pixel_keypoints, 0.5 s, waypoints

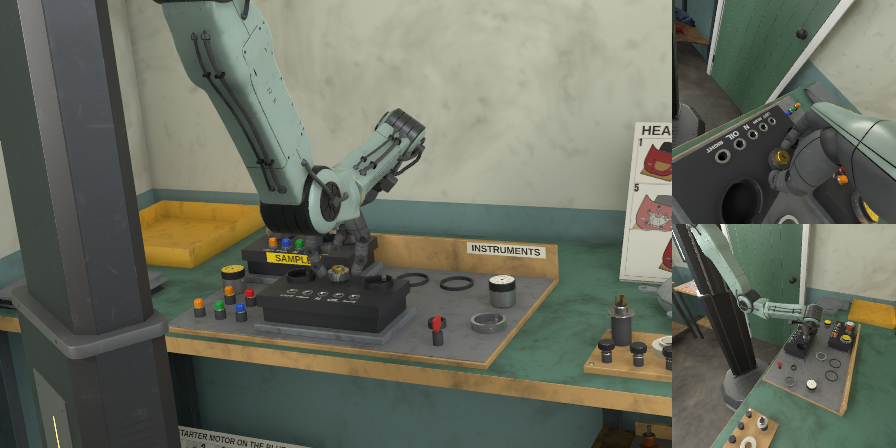R 5 77 1963, 9 95 30, -98 3 19, 24, tips 19 26 149, 20 86 150, 8 52 89, -13 48 79. Base. Camera 747, -9 -95 -29

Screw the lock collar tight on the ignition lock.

R495467500508563500496564499t501515497i502486497m500500498r500500497
